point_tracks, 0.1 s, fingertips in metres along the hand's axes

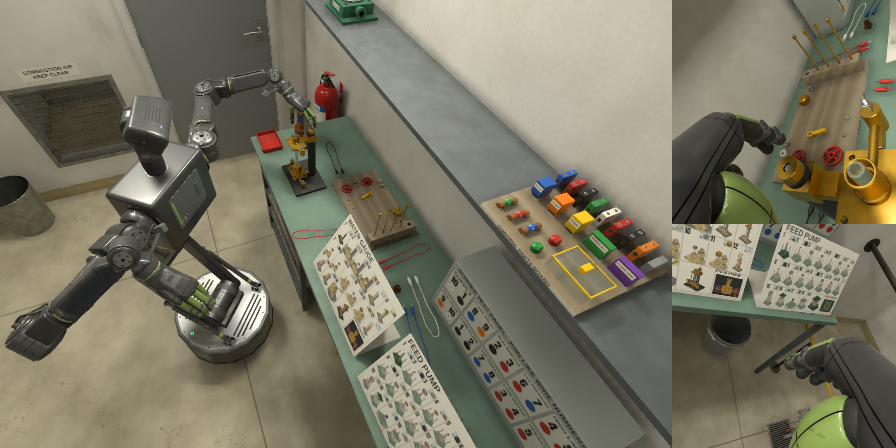R -395 201 966, -5 60 80, 95 26 -14, 96, tips 15 -12 123, 21 106 124, 4 106 125, -13 107 122, -28 104 102. L -148 -445 1563, 13 68 72, -85 -31 43, 96, tips 15 12 123, 24 -106 124, 6 -106 125, -10 -40 66, -21 -39 60. Base. Camera 2114, 4 -60 -80
0: (177.4, 275.1, 0.870)
1: (172.1, 290.2, 0.974)
2: (210.0, 302.6, 0.957)
3 thumb: (0.015, -0.012, 0.123)
4 index: (0.021, 0.106, 0.124)
5 middle: (0.004, 0.106, 0.125)
6 ring: (-0.013, 0.107, 0.122)
7 little: (-0.028, 0.104, 0.102)
10: (296.1, 97.5, 1.476)
11: (291.3, 120.4, 1.588)
12: (312.4, 125.1, 1.538)
13 thumb: (0.015, 0.012, 0.123)
14 index: (0.024, -0.106, 0.124)
15 middle: (0.006, -0.106, 0.125)
16 ring: (-0.010, -0.040, 0.066)
17 little: (-0.021, -0.039, 0.060)
base: (0.000, 0.000, 0.000)

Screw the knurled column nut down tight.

0: (177.4, 275.1, 0.870)
1: (172.1, 290.1, 0.974)
2: (210.0, 302.6, 0.957)
10: (296.2, 97.0, 1.473)
11: (293.1, 120.6, 1.580)
12: (311.1, 124.0, 1.541)
13 thumb: (0.015, -0.004, 0.124)
14 index: (0.024, -0.090, 0.125)
15 middle: (0.006, -0.094, 0.125)
